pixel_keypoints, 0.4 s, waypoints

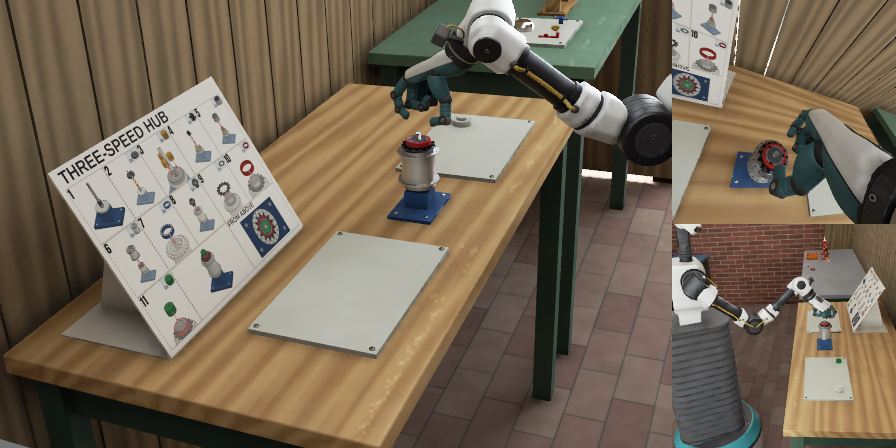R 143 -171 1607, -9 94 33, -72 -29 63, 29, tips 16 16 107, 16 78 108, 6 43 74, -10 40 65, -22 40 58. Base. Camera 735, -6 -89 -45

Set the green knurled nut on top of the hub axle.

R590239498594348497570338499t500499502i500502502m500500502r500500501l501499501 B500500500
